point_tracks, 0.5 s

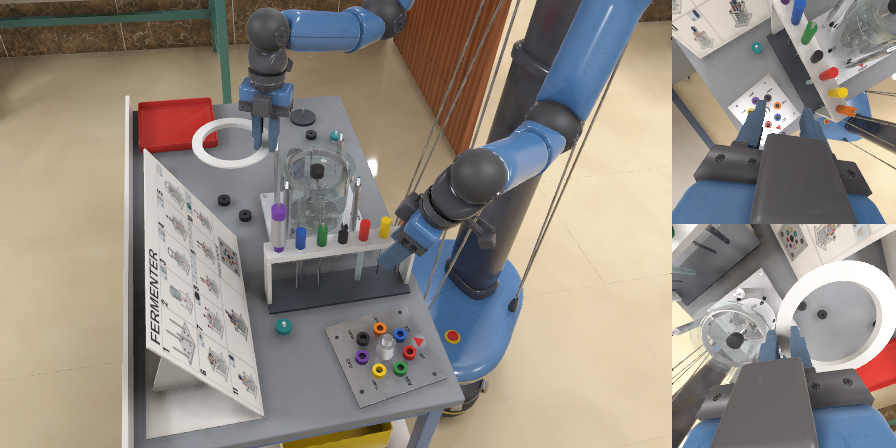R -138 -160 1169, -9 80 60, -99 -15 5, 20. L 96 41 979, -44 47 76, 45 -62 64, 50. Base. Camera 959, 7 -69 -72
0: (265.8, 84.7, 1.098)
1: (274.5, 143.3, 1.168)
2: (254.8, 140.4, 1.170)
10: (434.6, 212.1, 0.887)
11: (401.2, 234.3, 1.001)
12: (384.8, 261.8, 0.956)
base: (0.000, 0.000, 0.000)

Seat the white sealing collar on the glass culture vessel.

0: (330.4, 88.1, 1.097)
1: (330.4, 145.7, 1.168)
2: (320.2, 144.3, 1.169)
10: (434.8, 211.9, 0.887)
11: (401.4, 234.1, 1.001)
12: (385.0, 261.6, 0.956)
